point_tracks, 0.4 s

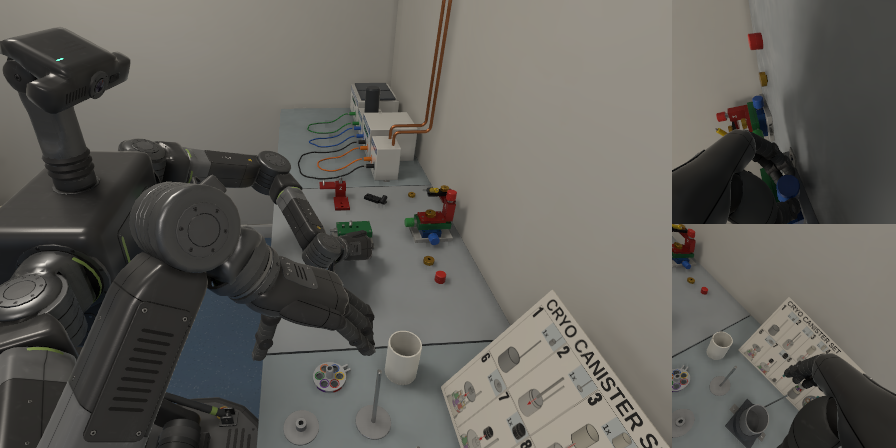R -31 137 483, -2 82 57, 96 -14 24, 96, tips 15 -12 123, 21 106 124, 4 106 125, -13 107 122, -28 104 102. L 49 72 1158, -11 -2 99, -99 5 -11, 21, tips 14 -29 124, 24 -65 126, 6 -65 125, -10 -43 56, -22 -42 51. Base. Camera 746, 2 -82 -57
0: (306.9, 261.3, 0.414)
1: (259.5, 350.1, 0.469)
2: (355.8, 329.4, 0.497)
3: (0.015, -0.012, 0.123)
4: (0.021, 0.106, 0.124)
5: (0.004, 0.106, 0.125)
6: (-0.013, 0.107, 0.122)
7: (-0.028, 0.104, 0.102)
10: (359.4, 252.6, 1.039)
11: (345.1, 249.0, 1.156)
12: (359.4, 248.2, 1.161)
13: (0.014, -0.029, 0.124)
14: (0.024, -0.065, 0.126)
15: (0.006, -0.065, 0.125)
16: (-0.010, -0.043, 0.056)
17: (-0.022, -0.042, 0.051)
base: (0.000, 0.000, 0.000)

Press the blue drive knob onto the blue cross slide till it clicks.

0: (306.9, 261.5, 0.414)
1: (259.5, 350.4, 0.469)
2: (355.9, 329.7, 0.496)
10: (359.5, 252.9, 1.037)
11: (344.0, 249.4, 1.154)
12: (360.6, 248.6, 1.159)
13: (0.014, -0.025, 0.124)
14: (0.024, -0.068, 0.125)
15: (0.005, -0.069, 0.126)
16: (-0.011, -0.042, 0.056)
